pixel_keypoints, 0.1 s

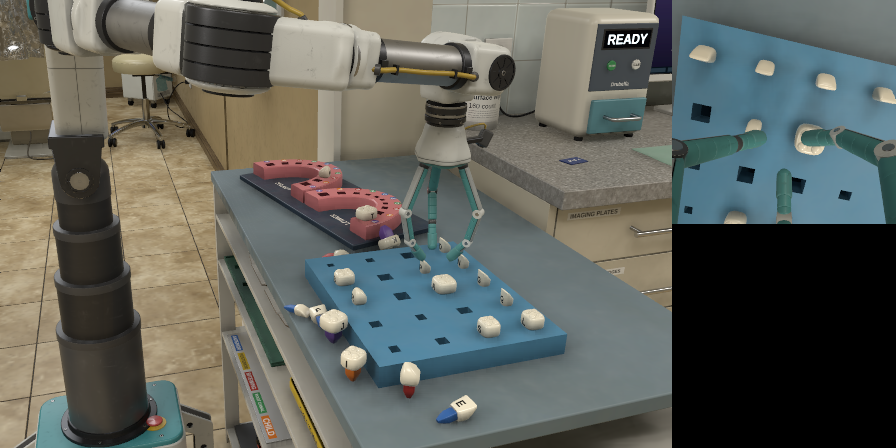R 155 41 1094, -2 93 38, 2 38 -93, 39, tips 0 -26 200, 22 13 199, -22 13 200. Base. Camera 527, 2 -93 -37

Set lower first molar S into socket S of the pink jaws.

R633455429629559433621584428t500500500i501500500m500500500 B500500500
